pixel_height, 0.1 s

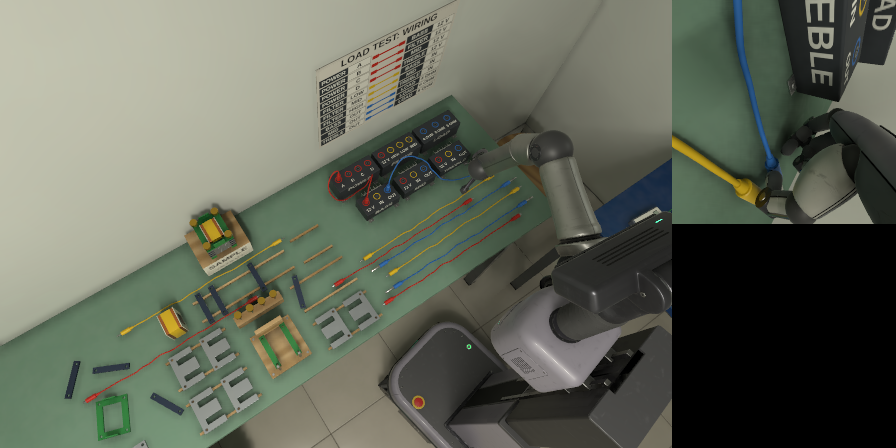R 509 1324 773, 66 75 2, -24 18 96, 11, tips 14 23 90, 15 56 91, 5 36 62, -8 34 55. Base. Camera 1329, 1 92 40, 100 -1 0

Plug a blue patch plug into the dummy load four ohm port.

R486164005501500500499t500501500i500500500m500500499r500500500 B500500500
